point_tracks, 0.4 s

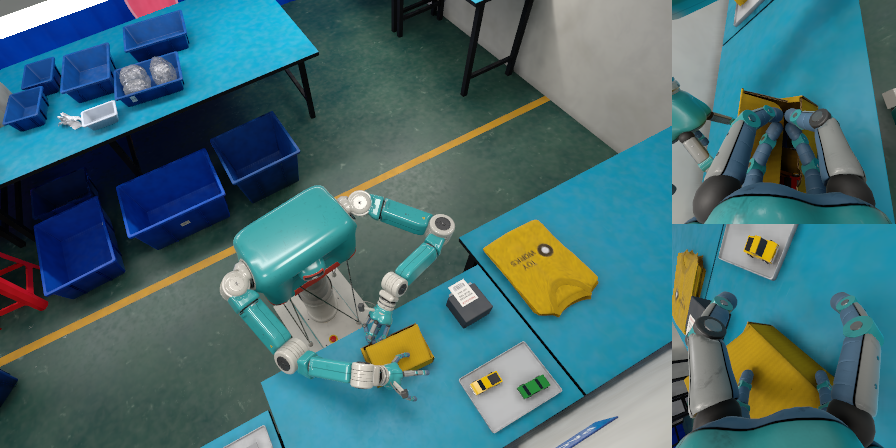R 246 504 1332, 78 24 58, -62 42 67, 123, tips 0 -68 123, 68 0 123, 0 69 123, -68 0 123. L 124 402 1407, -36 92 16, -84 -39 37, 9, tips 0 11 123, 11 0 123, 0 -11 123, -11 0 124. Base. Camera 1522, -12 -53 -84
0: (383.4, 374.7, 1.263)
1: (425.9, 371.6, 1.284)
2: (393.9, 378.8, 1.380)
3: (0.000, -0.068, 0.123)
4: (0.068, 0.000, 0.123)
5: (0.000, 0.069, 0.123)
6: (-0.068, 0.000, 0.123)
10: (383.3, 307.7, 1.387)
11: (366.8, 336.1, 1.412)
12: (373.9, 340.2, 1.401)
13: (0.000, 0.011, 0.123)
14: (0.011, 0.000, 0.123)
15: (0.000, -0.011, 0.123)
16: (-0.011, 0.000, 0.124)
base: (0.000, 0.000, 0.000)

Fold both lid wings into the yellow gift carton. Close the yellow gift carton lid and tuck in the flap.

0: (381.7, 368.6, 1.274)
1: (423.8, 363.2, 1.296)
2: (393.5, 378.5, 1.381)
3: (0.000, -0.067, 0.123)
5: (0.000, 0.072, 0.121)
10: (382.8, 308.3, 1.405)
11: (365.4, 335.7, 1.432)
12: (374.7, 341.0, 1.418)
13: (0.000, 0.010, 0.123)
15: (0.000, -0.020, 0.126)
16: (-0.011, 0.000, 0.123)
